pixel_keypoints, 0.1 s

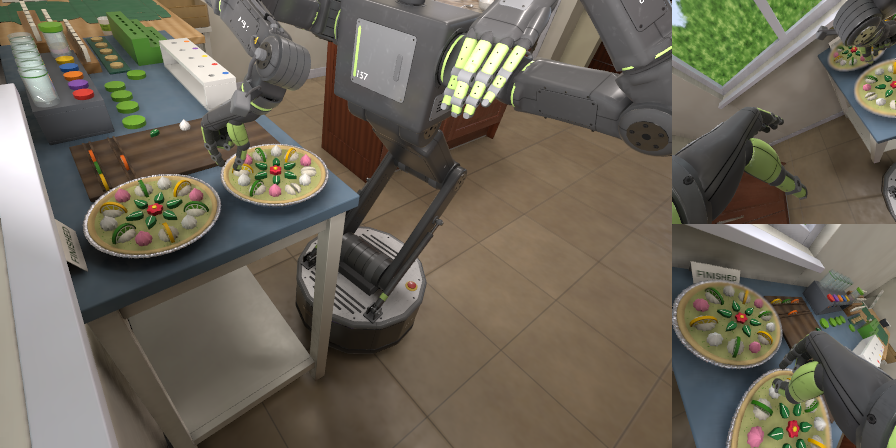R -200 -115 676, -9 73 67, -95 -27 16, 8, tips 15 31 124, 15 64 126, 6 44 72, -10 40 62, -22 39 56. L 194 -187 515, -8 73 68, 69 -45 57, 96, tips 15 12 123, 21 -106 124, 4 -106 125, -13 -107 122, -28 -104 102. Base. Camera 1339, 8 -73 -68

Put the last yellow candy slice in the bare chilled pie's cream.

R343311496364404500346402493t500500500i499500500m501500501r500500501l501501502 L667156500652288500614317500 B500500500
